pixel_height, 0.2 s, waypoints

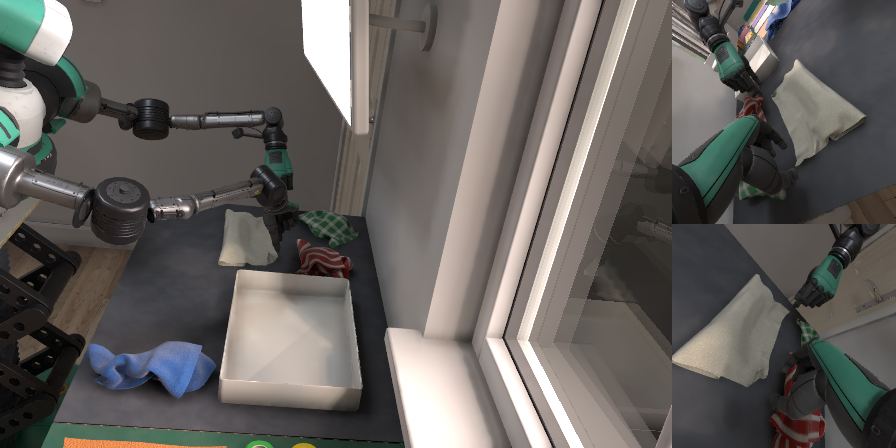R -42 745 1386, 21 98 0, 4 -1 100, 21, tips 15 22 124, 15 72 125, 6 43 74, -10 40 66, -22 39 59. L -72 749 1626, 16 99 1, -8 0 100, 20, tips 15 -22 124, 15 -71 125, 7 -43 74, -10 -40 66, -22 -39 59. Base. Camera 808, 6 44 90, 99 -13 0

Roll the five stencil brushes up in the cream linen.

R275236070500509502504t500498500i499502500m500500499r500500500l500500500 L273200059500500500501t500500500i500499500m500500500r500500500l500500500 B500500500
